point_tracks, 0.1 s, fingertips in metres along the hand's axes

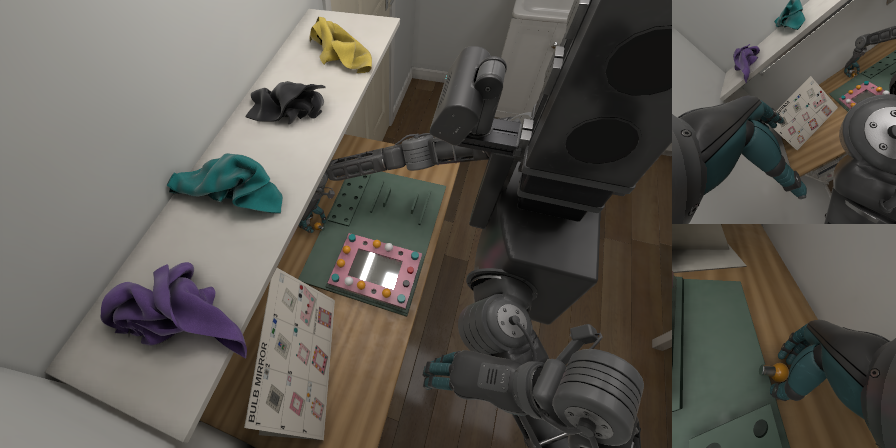R -74 3 1473, 35 58 74, -85 52 -1, 42, tips 15 18 125, 24 75 126, 6 75 125, -10 41 66. L 214 252 617, 11 54 84, 93 25 -28, 96, tips 15 12 123, 21 -106 124, 4 -106 125, -13 -107 122. Base. Camera 1250, -11 -54 -84
0: (302.8, 204.5, 1.384)
1: (322.5, 219.6, 1.473)
2: (308.7, 228.0, 1.473)
3 thumb: (0.015, 0.018, 0.125)
4 index: (0.024, 0.075, 0.126)
5 middle: (0.006, 0.075, 0.125)
6 ring: (-0.010, 0.041, 0.066)
10: (484.4, 362.9, 0.517)
11: (506.4, 393.6, 0.601)
12: (432.3, 367.5, 0.633)
13 thumb: (0.015, 0.012, 0.123)
14 index: (0.021, -0.106, 0.124)
15 middle: (0.004, -0.106, 0.125)
16 ring: (-0.013, -0.107, 0.122)
base: (0.000, 0.000, 0.000)

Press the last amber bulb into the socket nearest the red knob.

0: (303.1, 204.6, 1.385)
1: (322.7, 219.6, 1.473)
2: (308.9, 228.0, 1.473)
4 index: (0.024, 0.076, 0.126)
6 ring: (-0.010, 0.041, 0.065)
10: (484.4, 362.9, 0.517)
11: (506.3, 393.6, 0.601)
12: (432.2, 367.4, 0.633)
